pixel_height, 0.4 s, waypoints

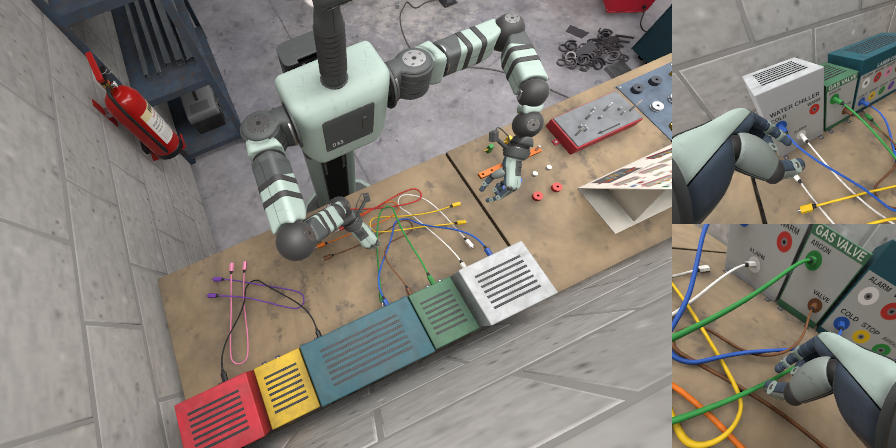R 56 1051 331, 35 93 14, 46 -4 -89, 7, tips 13 25 105, 13 52 106, 5 37 62, -8 34 56. L 361 839 391, -55 81 -20, -33 0 94, 12, tips 12 -22 104, 13 -57 106, 5 -36 62, -8 -34 55. Base. Camera 1092, -7 93 35, 100 8 0

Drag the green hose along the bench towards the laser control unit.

R378238031499501500493t501510498i502488497m500500499r500500499 L485193253500500500499t500500500i500500500m500500501r499500500 B500500500
